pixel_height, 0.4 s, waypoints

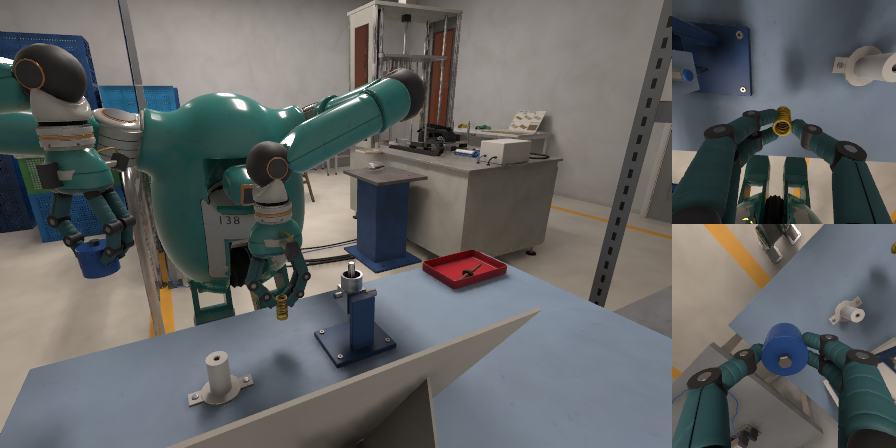R -352 201 477, 0 100 0, 97 0 -22, 39, tips 0 -29 145, 12 27 146, -12 28 147. L -104 328 550, 0 100 0, -89 0 -46, 12, tips 0 16 145, 12 -15 146, -12 -13 146. Base. Camera 424, 0 33 94, 100 1 0

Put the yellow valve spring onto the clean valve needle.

R096248223500500500485t500523492i500483495m500481494 L305243195500500500488t500493498i500506498m500506498
